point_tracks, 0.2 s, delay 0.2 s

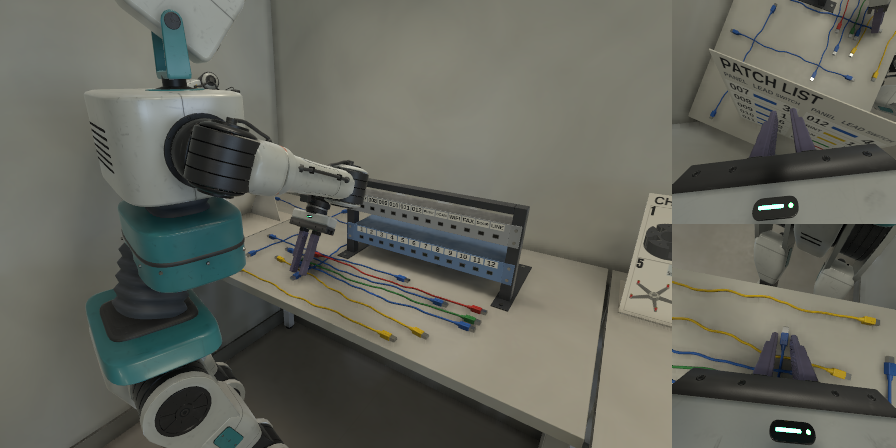R -105 129 1059, -28 96 -7, -82 -21 53, 23. L -350 -251 1356, 34 89 31, -11 36 -93, 23. Base. Camera 530, 0 -93 -36
0: (310.1, 227.9, 1.068)
1: (303.7, 270.6, 1.048)
2: (292.1, 266.5, 1.071)
10: (224.2, 121.4, 1.319)
11: (236.3, 154.8, 1.336)
12: (240.5, 152.6, 1.376)
base: (0.000, 0.000, 0.000)

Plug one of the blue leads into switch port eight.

0: (310.1, 230.2, 1.071)
1: (303.7, 272.8, 1.051)
2: (292.2, 268.6, 1.074)
